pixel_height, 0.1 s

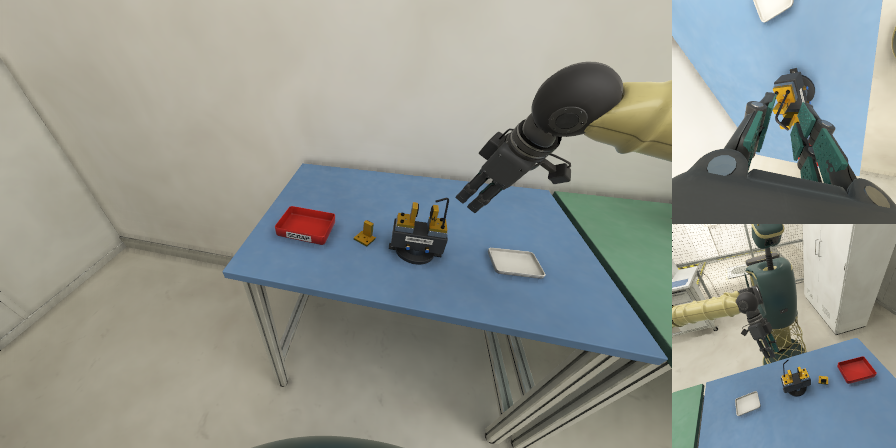R 289 300 471, -7 89 45, -72 27 -64, 32. Base. Camera 550, 0 63 78, 100 0 0

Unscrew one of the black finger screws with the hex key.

R470192249487548516500 B500500500
